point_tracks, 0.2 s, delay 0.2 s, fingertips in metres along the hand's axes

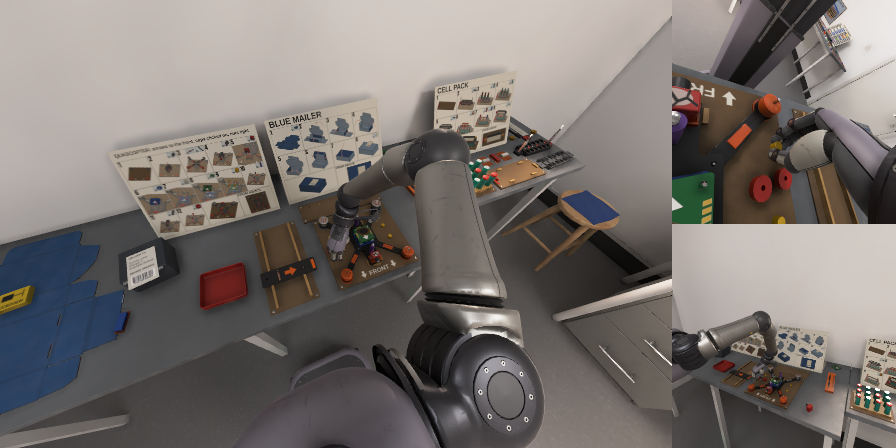R 12 98 707, 1 57 82, -41 75 -52, 4, tips 13 30 104, 20 47 105, 5 46 105, -9 36 47. Base. Head -22 55. Camera 665, 0 -57 -82
0: (339.2, 233.7, 0.609)
1: (340.4, 250.9, 0.713)
2: (337.4, 257.1, 0.701)
3 thumb: (0.013, 0.030, 0.104)
4 index: (0.020, 0.047, 0.105)
5 middle: (0.005, 0.046, 0.105)
6 ring: (-0.009, 0.036, 0.047)
base: (0.000, 0.000, 0.000)
head: (-0.385, 0.961)

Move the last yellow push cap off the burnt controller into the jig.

0: (338.8, 237.7, 0.622)
1: (340.2, 253.4, 0.728)
2: (336.7, 260.6, 0.713)
3 thumb: (0.013, 0.027, 0.104)
4 index: (0.021, 0.050, 0.105)
5 middle: (0.005, 0.048, 0.105)
